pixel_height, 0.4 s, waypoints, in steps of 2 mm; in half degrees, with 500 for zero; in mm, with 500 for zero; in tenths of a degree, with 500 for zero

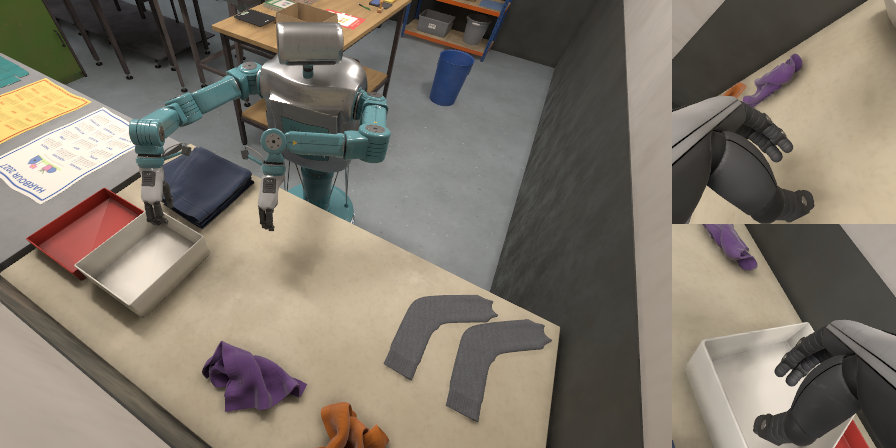R -438 730 584, 0 100 0, -1 0 -100, 45, tips 15 17 124, 21 76 125, 4 77 125. L -142 730 582, 0 100 0, 1 0 100, 45, tips 15 -17 124, 21 -77 125, 4 -77 125. Base. Camera 1684, 6 79 61, 100 -7 0

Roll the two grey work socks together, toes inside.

R165211477t500500500i500500500m500500500 L269217477500500500501t500500500i500500500m500500500 B572596587
